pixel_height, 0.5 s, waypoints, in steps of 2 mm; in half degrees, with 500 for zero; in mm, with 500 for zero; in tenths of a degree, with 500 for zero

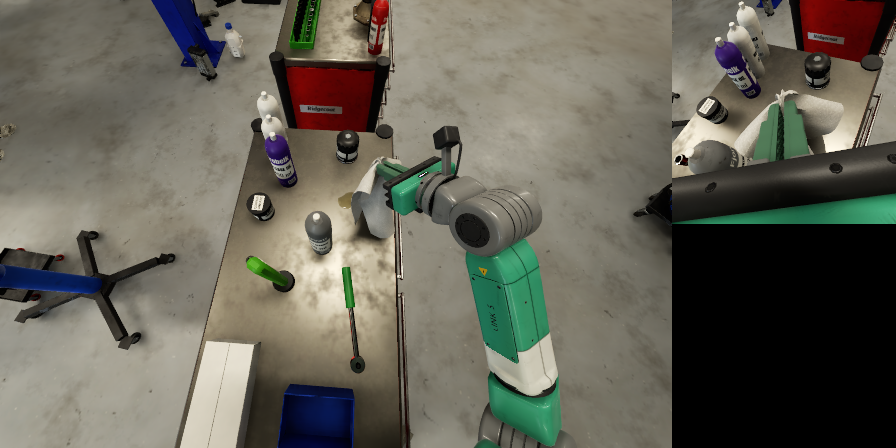R 98 380 267, -44 54 72, 86 1 51, 3. Base. Camera 1651, 0 93 36, 100 0 0

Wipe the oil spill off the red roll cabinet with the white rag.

R363157601497497497497 B500500500
